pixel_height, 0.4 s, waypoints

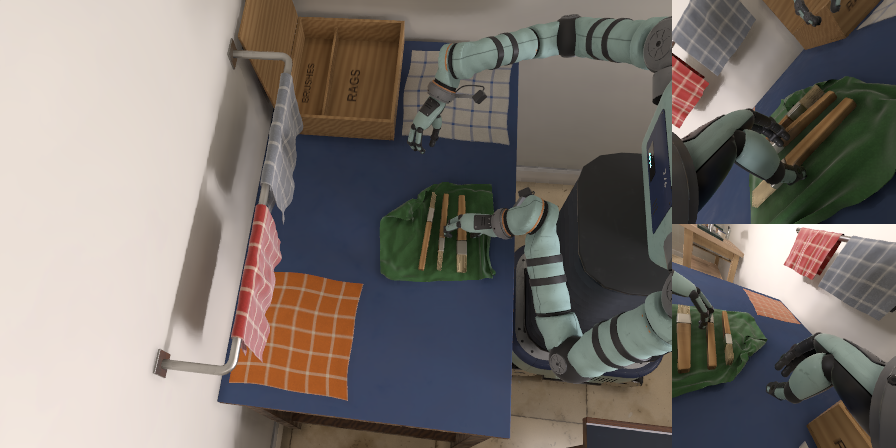R 94 1274 716, 3 94 -35, -82 -17 -54, 18, tips 13 24 105, 18 55 105, 4 55 105. L 167 1342 523, -22 97 3, 97 23 -12, 41, tips 13 -13 105, 18 -66 106, 3 -67 106. Base. Camera 1364, -8 92 38, 100 9 0

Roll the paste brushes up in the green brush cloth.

R425145090500500500501t500500500i499500500m500500500 L461230029503500530501t500500500i500500500m500499500 B500500500
